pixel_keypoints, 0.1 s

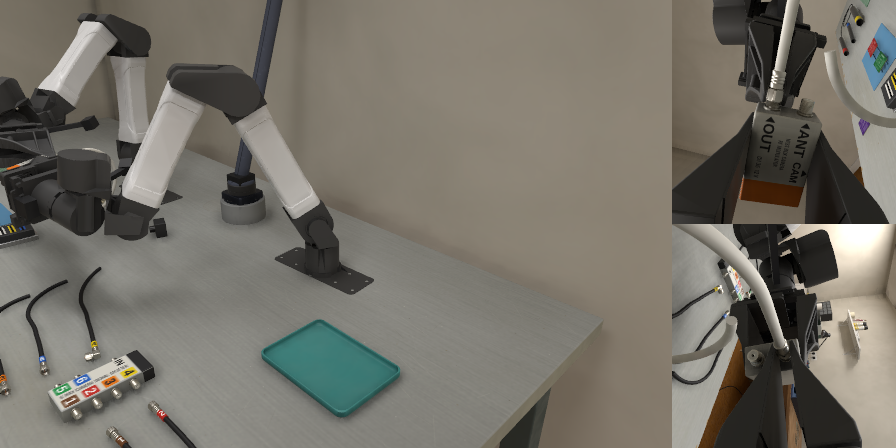R -500 -115 930, 53 46 -71, 9 -87 -49, 10. L -502 -90 909, -82 -34 46, -8 86 50, 44. Camera 495, 0 -91 -42

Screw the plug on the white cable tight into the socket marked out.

R209377505219412498215391502 L251453500212442497206399502
